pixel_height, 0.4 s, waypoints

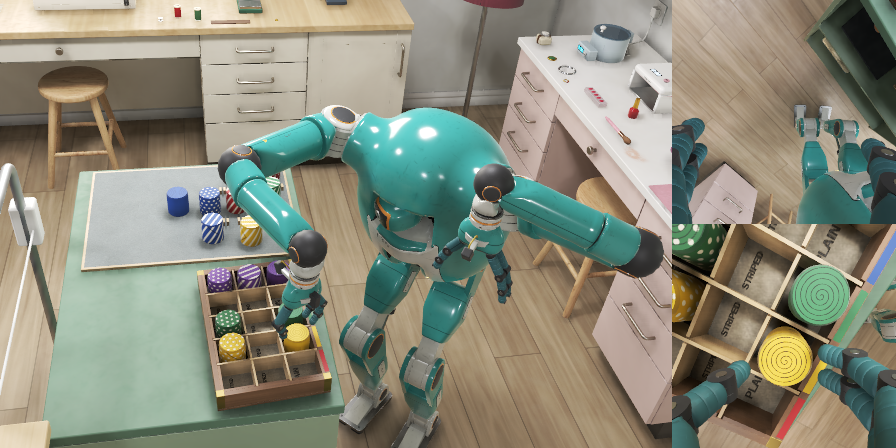R -18 1146 1073, -7 99 10, 71 -2 70, 56, tips 0 -37 145, 12 36 146, -12 36 147. L 327 995 1076, 0 100 1, -83 -1 55, 126, tips 0 75 145, 12 -74 147, -12 -74 147. Base. Camera 1242, 4 63 78, 100 -6 0

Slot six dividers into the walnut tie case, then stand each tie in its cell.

R296310136500500500501t500500500i500501500m500500500 L470277247 B500500500
